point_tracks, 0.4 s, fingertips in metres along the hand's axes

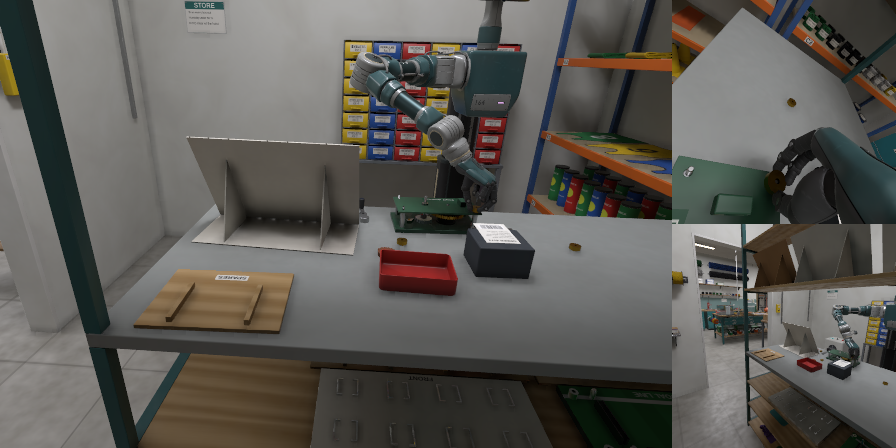R 385 -47 1090, -2 92 38, 92 17 -35, 13, tips 11 33 123, 25 64 125, 5 58 123, -10 43 56, -22 42 51. Base. Camera 455, 2 -92 -39
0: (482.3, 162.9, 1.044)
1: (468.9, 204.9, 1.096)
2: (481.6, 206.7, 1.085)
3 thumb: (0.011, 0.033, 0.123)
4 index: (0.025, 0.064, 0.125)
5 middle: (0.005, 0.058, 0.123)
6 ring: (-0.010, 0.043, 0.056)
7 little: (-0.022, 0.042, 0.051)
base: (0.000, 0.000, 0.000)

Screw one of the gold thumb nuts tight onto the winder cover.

0: (482.4, 162.7, 1.047)
1: (469.4, 204.5, 1.099)
2: (481.2, 206.5, 1.086)
3 thumb: (0.011, 0.032, 0.123)
4 index: (0.025, 0.064, 0.124)
5 middle: (0.006, 0.059, 0.123)
7 little: (-0.021, 0.041, 0.052)
